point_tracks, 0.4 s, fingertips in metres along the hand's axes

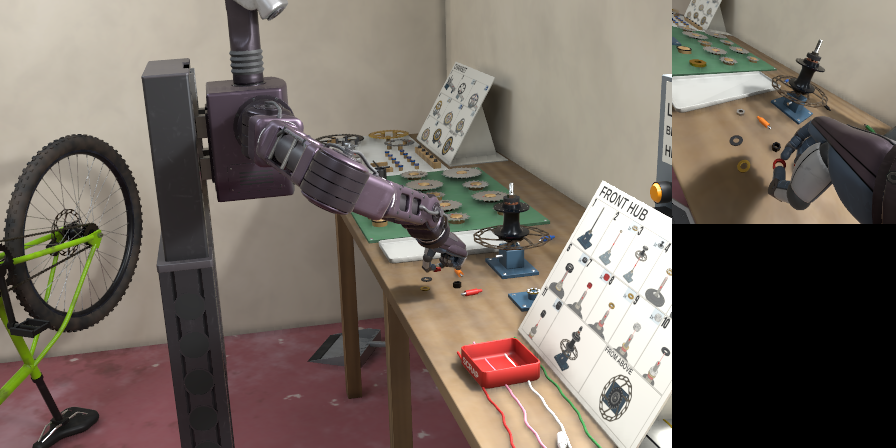R 201 90 1706, -14 79 59, 86 -21 47, 5, tips 15 25 91, 15 48 92, 5 37 56, -9 35 49, -18 34 45. Base. Camera 673, -6 -95 -30
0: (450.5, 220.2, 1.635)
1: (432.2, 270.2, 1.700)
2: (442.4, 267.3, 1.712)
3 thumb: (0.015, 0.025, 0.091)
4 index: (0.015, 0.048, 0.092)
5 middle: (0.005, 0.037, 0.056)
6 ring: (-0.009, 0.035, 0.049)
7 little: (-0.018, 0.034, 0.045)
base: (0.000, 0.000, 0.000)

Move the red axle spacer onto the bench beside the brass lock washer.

0: (449.9, 247.3, 1.649)
1: (432.7, 295.6, 1.715)
2: (440.8, 293.2, 1.724)
3 thumb: (0.015, 0.030, 0.089)
4 index: (0.016, 0.044, 0.090)
6 ring: (-0.009, 0.035, 0.050)
